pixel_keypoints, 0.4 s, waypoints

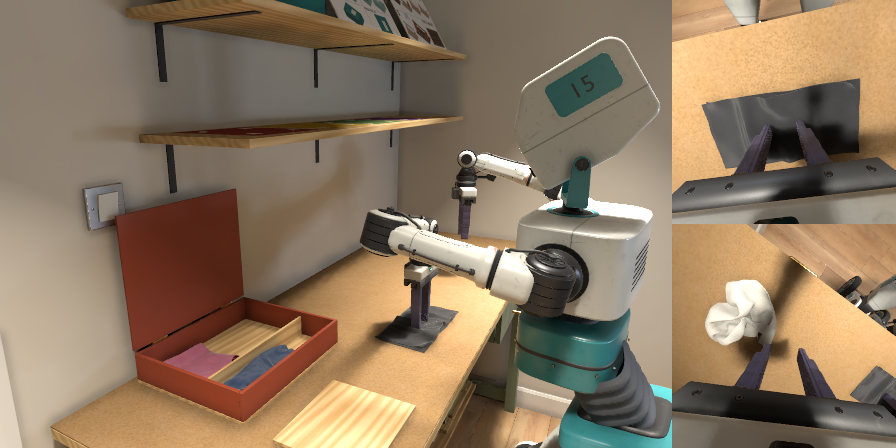R 439 32 1665, 1 97 24, -8 24 -97, 49. L 230 263 1320, 1 97 25, -53 22 -82, 46. Base. Camera 596, -1 -97 -25

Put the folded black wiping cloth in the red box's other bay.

R627462500 L584568494577638490587623496 B500500500
